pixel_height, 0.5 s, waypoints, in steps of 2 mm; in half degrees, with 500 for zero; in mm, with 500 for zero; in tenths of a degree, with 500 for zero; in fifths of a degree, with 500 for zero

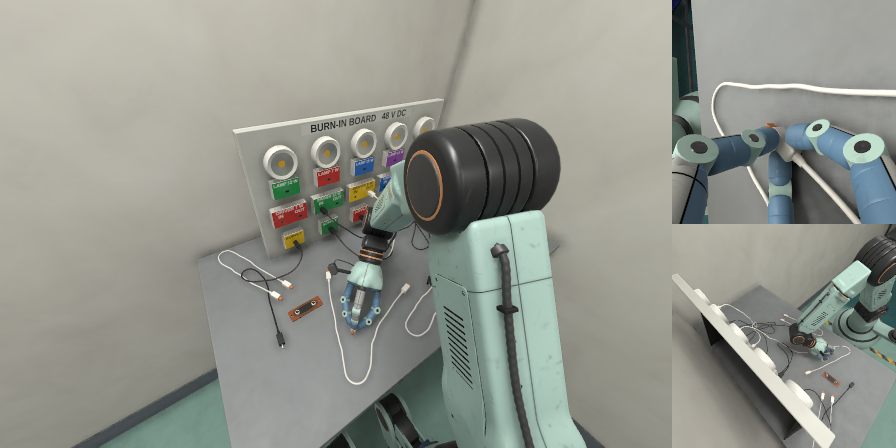R 47 531 275, -24 70 -67, 23 71 66, 9, tips 0 -13 144, 12 3 144, -11 3 144. Base. Head -31 39. Camera 1344, 0 63 78, 100 0 0

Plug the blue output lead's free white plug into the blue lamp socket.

R354319414500500500491t500507497i488498495m512497495 B500500500 E500500
